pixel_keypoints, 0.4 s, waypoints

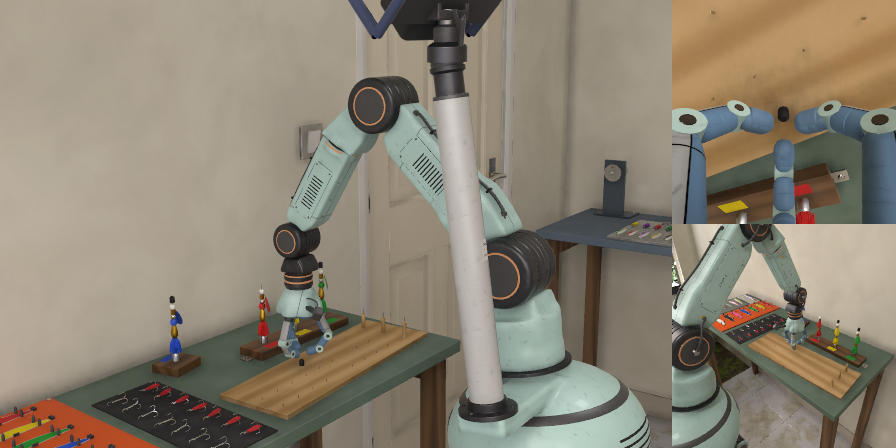R -73 275 1750, 3 98 21, -100 1 6, 21, tips 0 -18 132, 16 9 133, -16 9 132. Base. Camera 679, -2 -98 -22

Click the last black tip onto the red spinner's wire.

R463624502476704502454705502t500499501i500500500m499500500
